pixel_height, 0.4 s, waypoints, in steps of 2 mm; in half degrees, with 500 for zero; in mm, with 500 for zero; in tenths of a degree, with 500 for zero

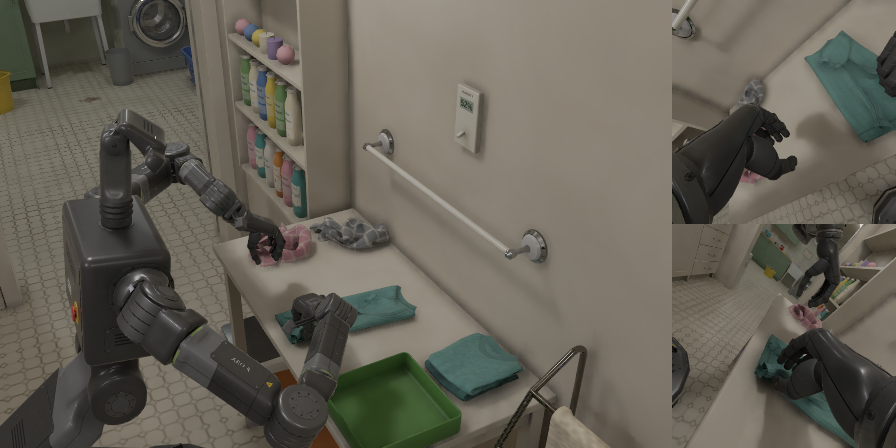R -106 1068 1331, -15 95 29, -41 -33 85, 18, tips 16 30 124, 21 64 125, 4 63 125, -13 62 122, -28 65 109. L -204 988 1526, -1 100 0, -90 0 -44, 32, tips 15 -24 124, 21 -70 126, 4 -70 125, -12 -71 122, -28 -73 109. Base. Camera 1841, -1 50 86, 100 2 0

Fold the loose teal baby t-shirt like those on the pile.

R301325391492500495486t500508500i500493500m500491500r500490500l501492500 L266257426500500500501t500499500i500500500m500500500r500500500l500500500 B500500500
